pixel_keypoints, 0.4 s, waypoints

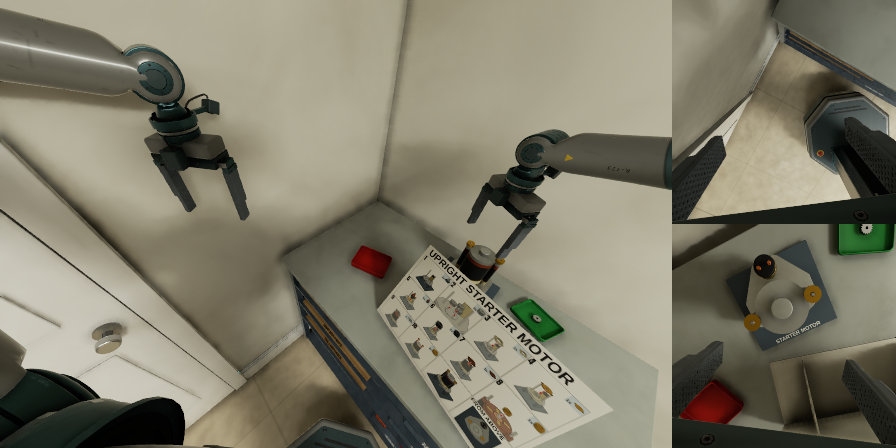R 433 34 646, 0 74 68, 12 67 -73, 128. L -274 -34 512, 0 74 68, 98 14 -16, 128. Base. Camera 1612, 0 -73 -68

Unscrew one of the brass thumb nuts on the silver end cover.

R679469542648492534669546540 L358404499409483499352470499 B500500500
